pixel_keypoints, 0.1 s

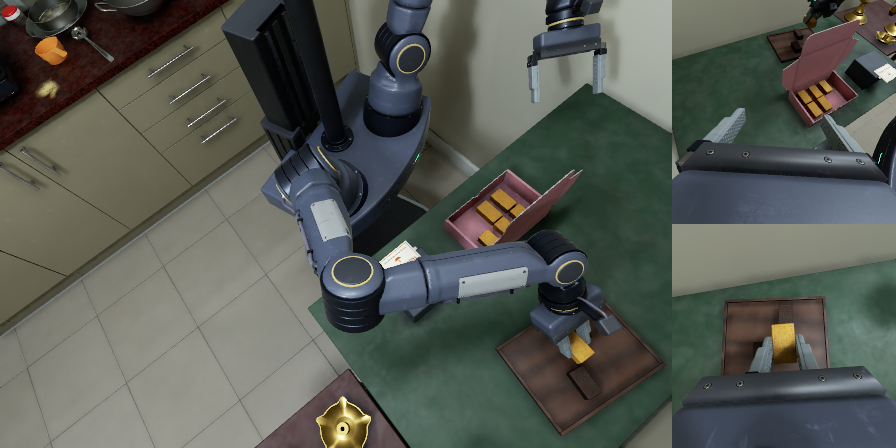R 433 217 720, 45 74 50, -82 56 -10, 31. L 478 -274 824, 15 96 24, -98 12 14, 110. Base. Camera 931, -18 -41 -89

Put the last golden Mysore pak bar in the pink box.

R689616495712667497693690497 L727210500695310500761295500 B500500500
